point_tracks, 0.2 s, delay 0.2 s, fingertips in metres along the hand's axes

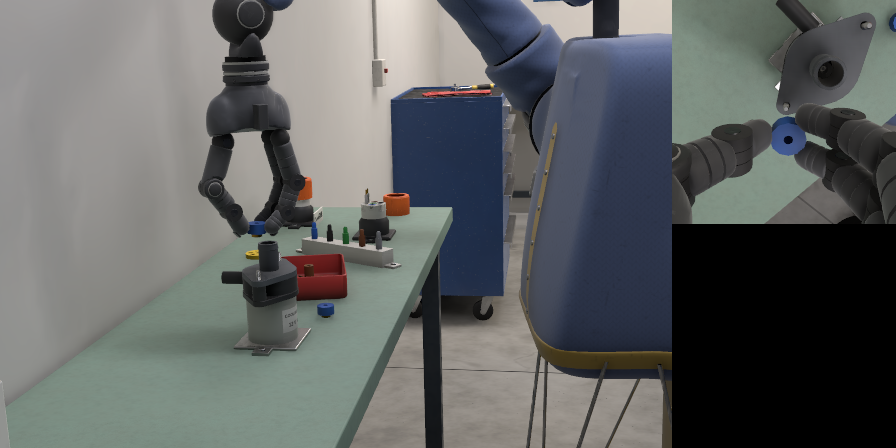R -108 -7 1276, 4 98 20, 89 -12 45, 15, tips 0 -19 176, 15 17 177, -15 19 178. Base. Camera 435, -4 -98 -20
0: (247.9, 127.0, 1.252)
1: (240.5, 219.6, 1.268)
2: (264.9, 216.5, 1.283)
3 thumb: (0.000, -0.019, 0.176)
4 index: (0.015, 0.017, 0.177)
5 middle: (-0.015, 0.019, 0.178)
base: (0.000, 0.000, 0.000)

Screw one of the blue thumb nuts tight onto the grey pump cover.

0: (248.5, 158.8, 1.262)
1: (246.3, 249.6, 1.281)
2: (260.3, 247.6, 1.290)
3 thumb: (0.000, -0.014, 0.174)
4 index: (0.015, 0.015, 0.176)
5 middle: (-0.015, 0.013, 0.176)
